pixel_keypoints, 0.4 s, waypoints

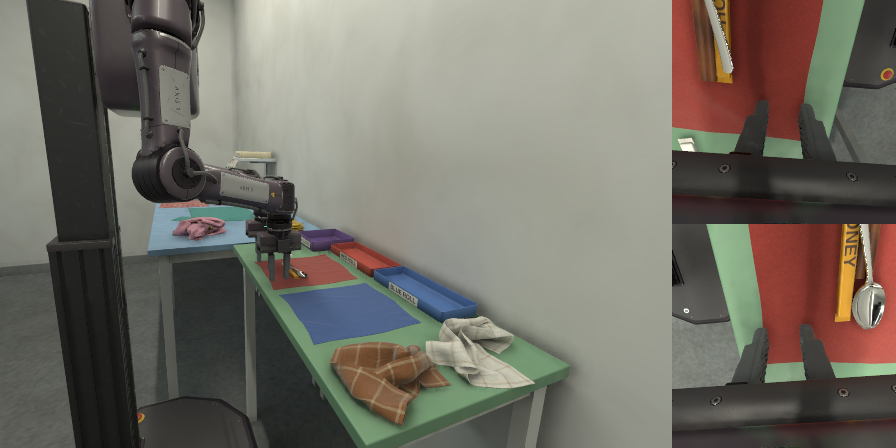R -157 141 949, -4 98 21, 90 -6 43, 28. L -226 106 1096, -4 98 21, -90 6 -43, 27. Base. Camera 365, 3 -98 -21

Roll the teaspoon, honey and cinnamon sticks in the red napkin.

R443519503434582503451579503 L428499502421555502436553502 B500500500
